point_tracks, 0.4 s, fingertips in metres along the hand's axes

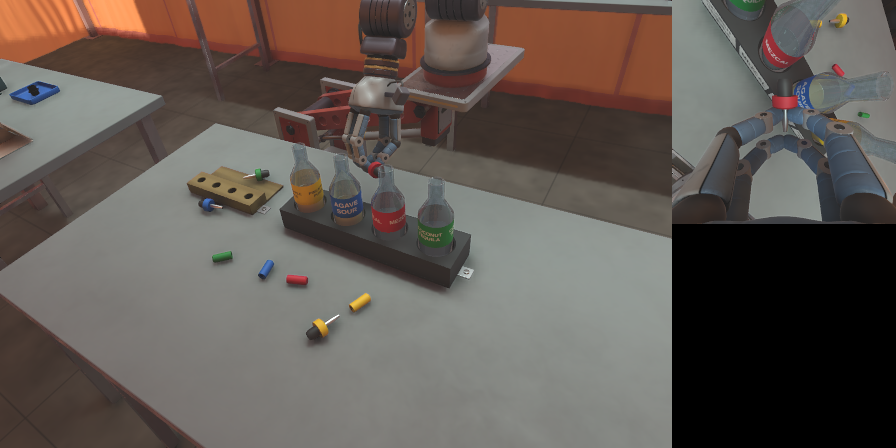R 59 -111 832, -11 95 28, -90 2 -44, 1, tips 19 -7 146, 18 10 147, -18 4 145, -18 -5 145. Base. Camera 582, -13 -74 -66
0: (376.4, 93.7, 0.798)
1: (372.2, 162.0, 0.836)
2: (362.4, 161.6, 0.827)
3 thumb: (0.019, -0.007, 0.146)
4 index: (0.018, 0.010, 0.147)
5 middle: (-0.018, 0.004, 0.145)
6 ring: (-0.018, -0.005, 0.145)
base: (0.000, 0.000, 0.000)

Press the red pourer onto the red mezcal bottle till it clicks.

0: (378.4, 92.2, 0.798)
1: (373.2, 160.9, 0.832)
2: (363.7, 160.2, 0.823)
3 thumb: (0.019, 0.024, 0.125)
4 index: (0.018, -0.034, 0.114)
5 middle: (-0.018, -0.034, 0.115)
6 ring: (-0.018, 0.033, 0.115)
